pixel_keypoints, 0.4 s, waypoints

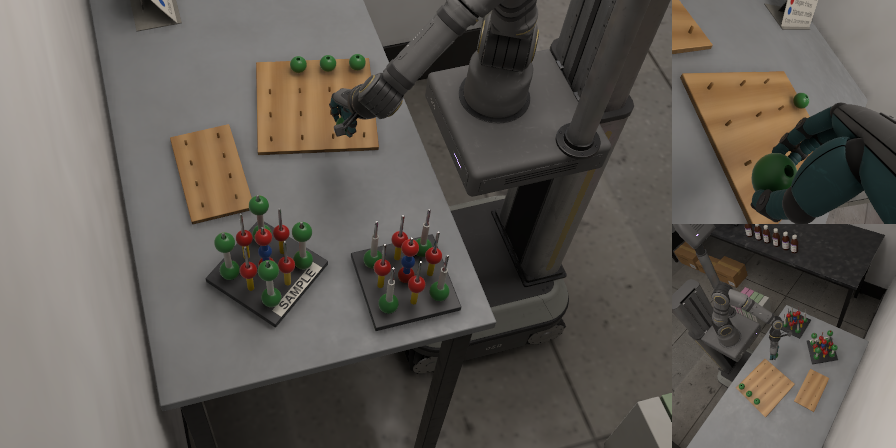R 17 -198 1733, -1 54 84, -46 -75 47, 31, tips 13 17 104, 18 60 105, 3 61 105. Base. Camera 1484, 1 -54 -84

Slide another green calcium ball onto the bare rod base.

R529362419533431427519413422t501513497i500492498m500495499 B500500500
